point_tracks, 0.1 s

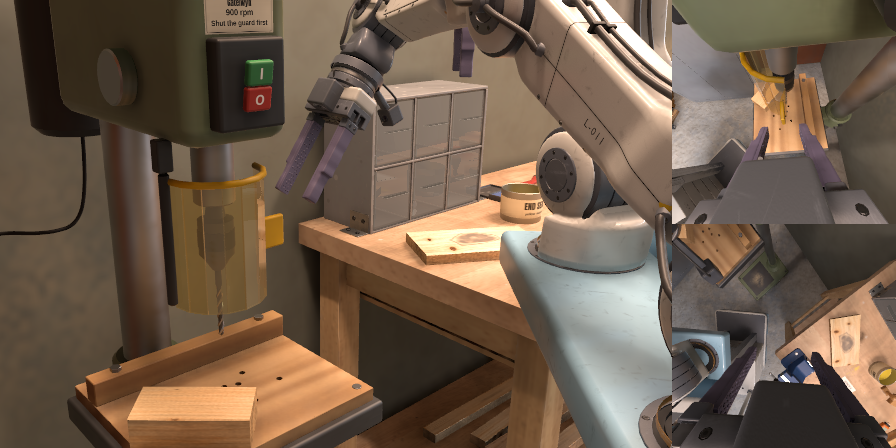R 188 -236 1006, -1 95 32, 6 -32 95, 80. L -46 -45 843, -44 89 -12, -67 -24 71, 44. Camera 463, 1 -95 -32
0: (466.7, -20.9, 0.968)
1: (465.4, 68.0, 0.959)
2: (457.3, 61.7, 1.053)
10: (340.5, 103.2, 0.857)
11: (282.2, 181.7, 0.866)
12: (314.4, 192.0, 0.821)

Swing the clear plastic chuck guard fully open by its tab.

0: (466.8, -21.1, 0.968)
1: (465.6, 67.9, 0.959)
2: (457.5, 61.7, 1.053)
10: (339.9, 104.2, 0.857)
11: (281.5, 182.6, 0.866)
12: (313.7, 193.1, 0.821)
